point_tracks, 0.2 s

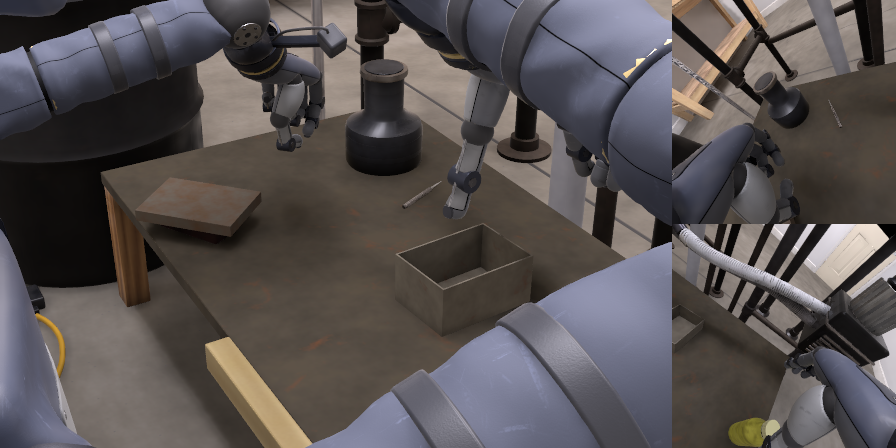R 136 -29 802, 2 87 50, 88 -25 40, 96, tips 15 -12 123, 21 106 124, 4 106 125, -13 107 122, -28 104 102. L -42 -95 1333, 4 87 49, -39 46 -79, 9, tips 18 -30 106, 18 -64 108, 6 -43 74, -10 -40 66, -21 -39 60. Camera 683, -2 -87 -50
0: (536.5, 21.4, 0.743)
1: (456.8, 201.2, 0.779)
2: (589.0, 163.5, 0.825)
3: (0.015, -0.012, 0.123)
4: (0.021, 0.106, 0.124)
5: (0.004, 0.106, 0.125)
6: (-0.013, 0.107, 0.122)
7: (-0.028, 0.104, 0.102)
10: (293.9, 47.5, 1.274)
11: (294.6, 148.0, 1.322)
12: (304.6, 138.3, 1.344)
13: (0.018, -0.030, 0.106)
14: (0.018, -0.064, 0.108)
15: (0.006, -0.043, 0.074)
16: (-0.010, -0.040, 0.066)
17: (-0.021, -0.039, 0.060)

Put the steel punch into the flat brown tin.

10: (310.3, 61.2, 1.290)
11: (314.7, 160.1, 1.337)
12: (321.3, 149.9, 1.360)
13: (0.018, -0.030, 0.107)
14: (0.017, -0.064, 0.108)
16: (-0.010, -0.040, 0.067)
17: (-0.021, -0.040, 0.060)
